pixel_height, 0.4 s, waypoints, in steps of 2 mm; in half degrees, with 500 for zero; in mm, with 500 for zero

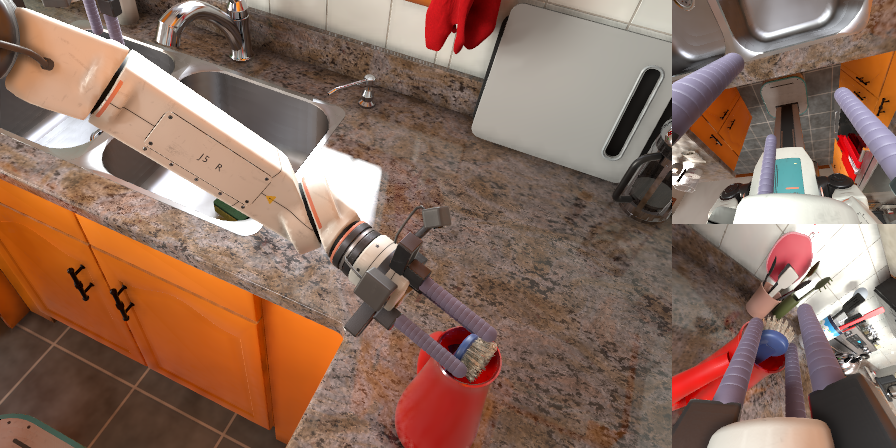R 178 539 286, 76 12 -64, 10 -99 -8, 48. L -347 485 726, 0 100 0, 90 0 -43, 116. Camera 1705, 4 77 64, 100 -5 0

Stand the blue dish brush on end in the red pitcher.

R475343583500500500515 L087051610500500500500
